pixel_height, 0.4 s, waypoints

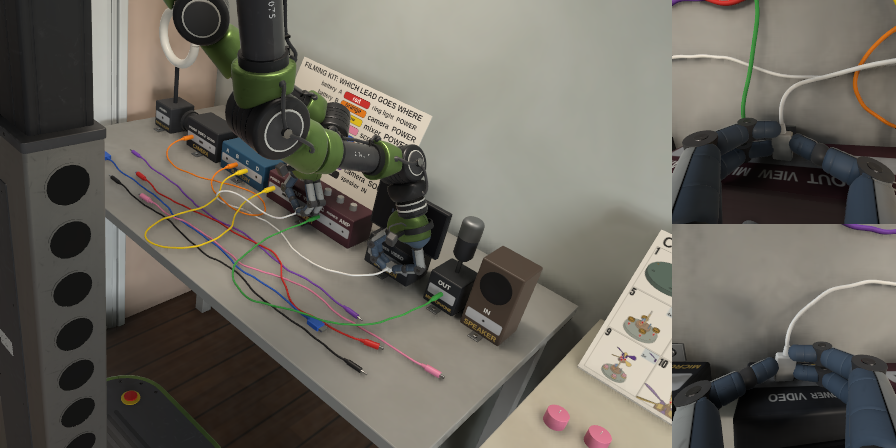R 243 711 1060, -15 99 6, -85 -16 51, 11, tips 0 -14 127, 12 13 130, -12 16 132. L 45 712 1238, 4 98 -19, -64 17 75, 10, tips 0 14 127, 12 -11 129, -12 -16 132. Base. Camera 742, 9 50 86, 98 -18 0

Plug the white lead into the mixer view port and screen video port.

R387270029500500499489t500511494i500490495m500488493 L298213029500500500490t500490495i500508496m500513493 B501500500
